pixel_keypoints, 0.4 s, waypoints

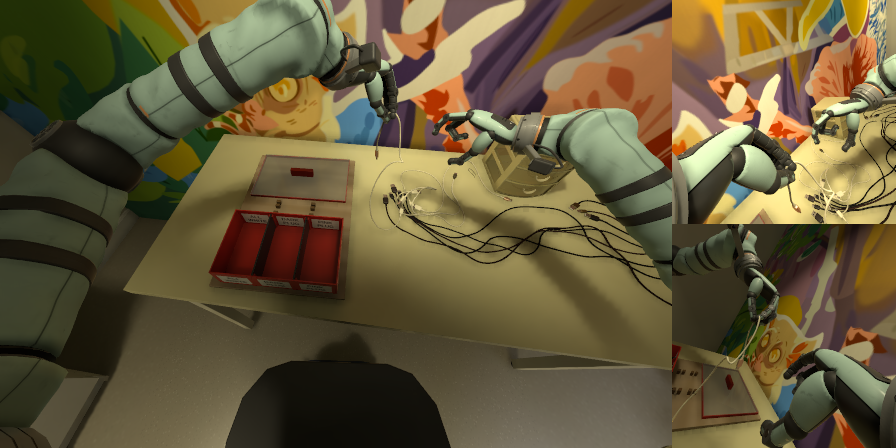R 216 -156 460, -59 30 75, -51 -86 -7, 35, tips 8 6 102, 14 72 100, 5 36 60. L 92 -188 396, 46 58 67, -48 80 -36, 0, tips 9 -36 103, 17 -43 103, 3 -47 106. Base. Head 2 44. Camera 533, -1 -55 -84

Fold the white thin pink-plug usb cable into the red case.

R662339559613408573602388582t506513489i500485492m499500502 L497233421521367436530357431t500500500i500501500m500501499 B500500500 E499499
